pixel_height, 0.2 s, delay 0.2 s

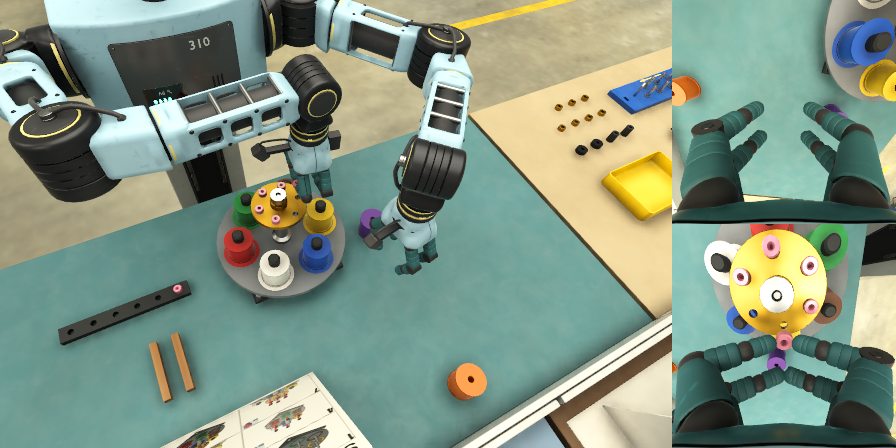R -13 586 450, -2 100 1, -33 -1 94, 12, tips 19 -14 109, 19 15 109, -19 7 108, -19 -7 108. L 149 604 330, -1 100 0, -59 -1 80, 40, tips 19 28 131, 19 -29 131, -19 -28 131, -19 28 131. Base. Camera 783, 6 84 53, 100 -7 0

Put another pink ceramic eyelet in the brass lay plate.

R307189185500505498497t500501500i500498499m500499499r500501499 L396250179500500500499i500500500m500499500r500500500 B500500500
